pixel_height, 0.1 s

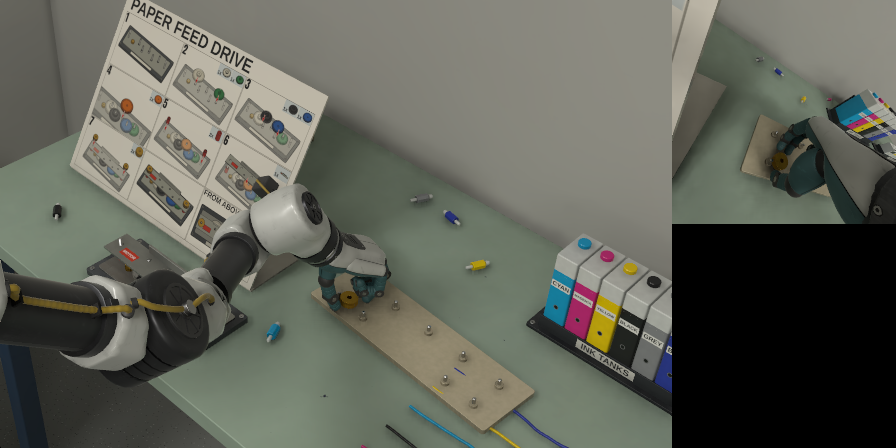R 65 1018 1091, 2 100 1, 86 -2 51, 31, tips 15 24 124, 24 69 125, 6 70 125, -10 40 66, -21 40 59. Base. Camera 1042, 3 63 78, 100 -5 0

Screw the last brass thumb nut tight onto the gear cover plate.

R349295023500500500492t500505500i500496500m500496500r500500500l500500500 B500500500
